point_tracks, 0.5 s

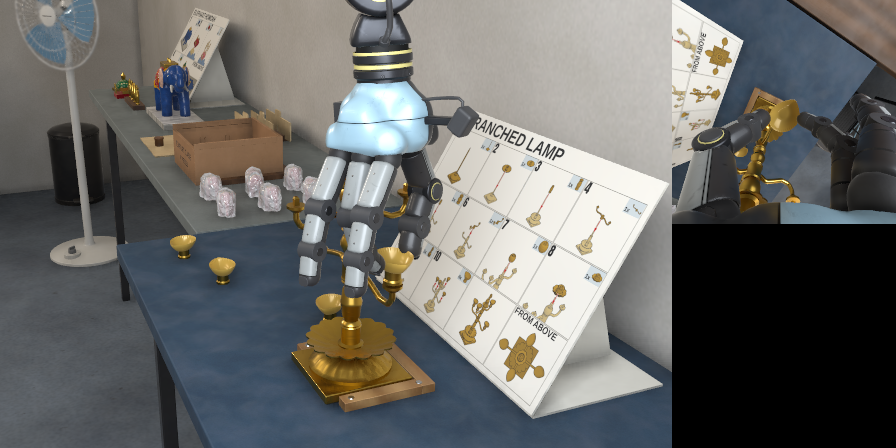R 59 24 850, 6 96 27, -66 24 -71, 36, tips 0 -31 175, 30 95 176, 0 28 178, -30 95 176. Base. Camera 522, 1 -94 -34
0: (385.4, 133.4, 0.819)
1: (406.7, 239.5, 0.870)
2: (374.3, 253.2, 0.831)
3: (0.000, -0.031, 0.175)
4: (0.030, 0.095, 0.176)
5: (0.000, 0.028, 0.178)
6: (-0.030, 0.095, 0.176)
base: (0.000, 0.000, 0.000)

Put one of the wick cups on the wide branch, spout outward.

0: (385.4, 136.5, 0.820)
1: (407.4, 241.9, 0.872)
2: (373.7, 256.3, 0.831)
3: (0.000, -0.032, 0.175)
5: (0.000, 0.029, 0.178)
